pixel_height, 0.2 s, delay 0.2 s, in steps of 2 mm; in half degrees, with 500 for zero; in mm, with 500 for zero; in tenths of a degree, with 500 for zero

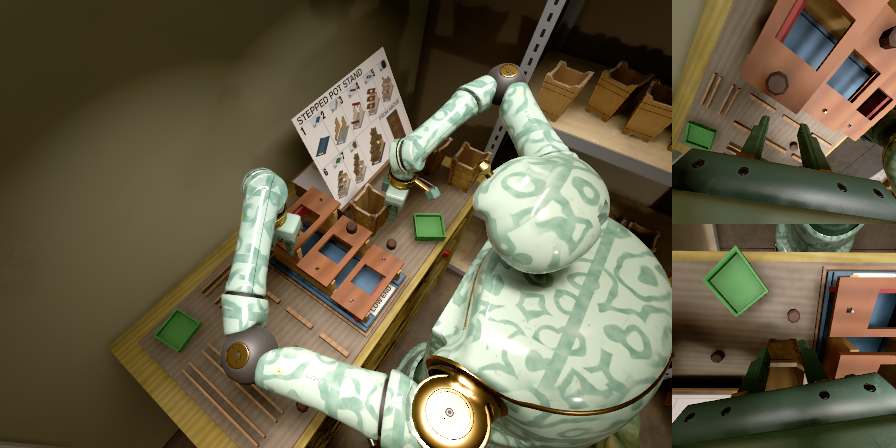R 139 782 591, -2 100 2, -41 0 -91, 40. L -152 717 436, -1 100 0, 96 1 -28, 40. Base. Camera 1739, -2 82 57, 100 3 0

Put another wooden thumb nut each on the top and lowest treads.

R394232443500509502500 L284276489500423499500 B500500500
